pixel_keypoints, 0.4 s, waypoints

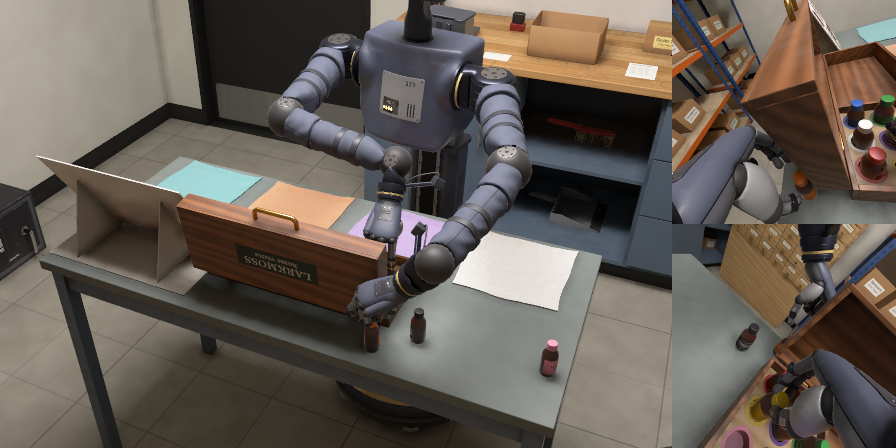R 120 84 1619, 2 83 55, -29 53 -79, 12, tips 15 33 124, 24 60 125, 6 61 125, -10 43 56, -22 42 51. L 79 184 1473, 2 62 78, 100 -1 -1, 36, tips 15 -21 124, 23 -72 125, 7 -73 126, -10 -40 66, -21 -39 60. Base. Camera 1885, -1 -83 -56

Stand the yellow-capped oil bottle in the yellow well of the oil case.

R553496505552559502550566508t500517494i498491497m500492496r500500500l500500500 L539583500553632500523632500t500501500i500500500m500500500r500500500l500500499
